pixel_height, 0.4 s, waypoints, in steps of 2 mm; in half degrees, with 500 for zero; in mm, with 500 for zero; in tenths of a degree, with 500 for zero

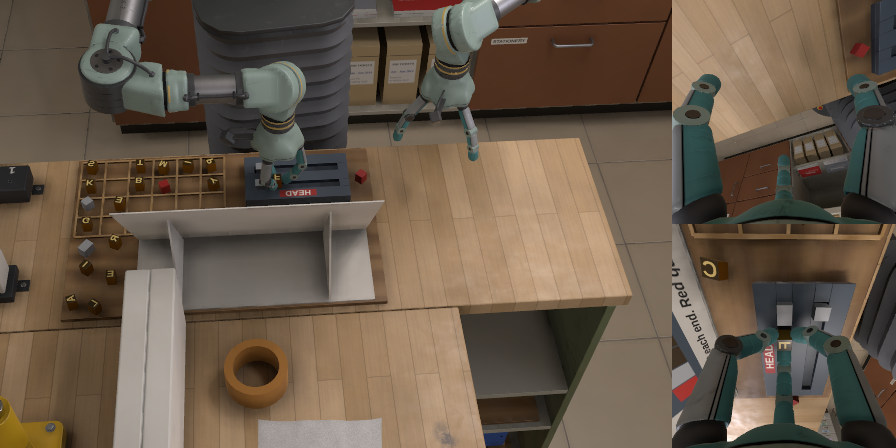R -80 1310 1144, -4 100 1, 42 0 91, 16, tips 0 -16 147, 15 9 147, -13 8 146. L 226 1224 1195, 0 100 0, -98 0 -19, 142, tips 0 82 147, 71 -41 147, -71 -41 147. Base. Camera 2214, 2 78 62, 100 -2 0

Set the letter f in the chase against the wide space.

R276179448500500500485t500505498i494494496m502499499 L440128495 B500500500
